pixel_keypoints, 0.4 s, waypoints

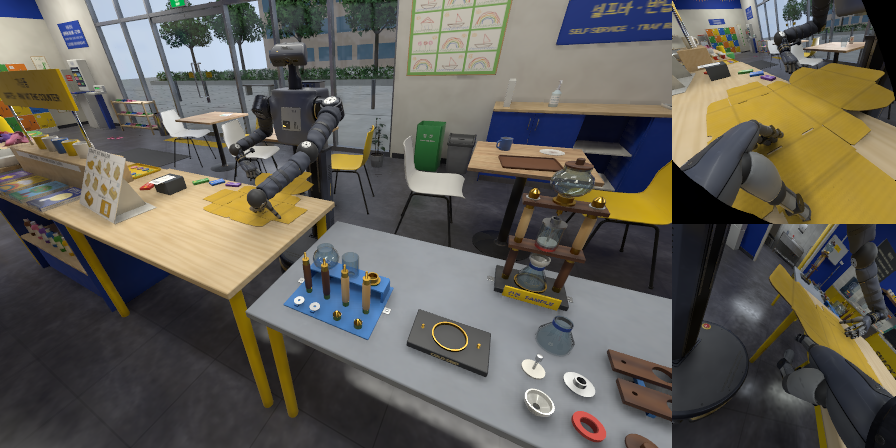R -494 -261 1721, 14 89 43, 75 19 -64, 0, tips 38 83 86, 27 143 98, 5 40 64, -10 37 59, -22 37 55. L -298 -56 1280, 34 50 80, 70 43 -57, 96, tips 17 13 123, 21 -106 124, 4 -106 126, -10 -107 122, -28 -103 103. Base. Camera 1394, -4 -86 -51

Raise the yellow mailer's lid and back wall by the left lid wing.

R406387456411417458413417457t500500501i499503497m500500500r500500500l500500500 L420461504442490503427475504t494498500i501500500m500500500r493500500l499499500
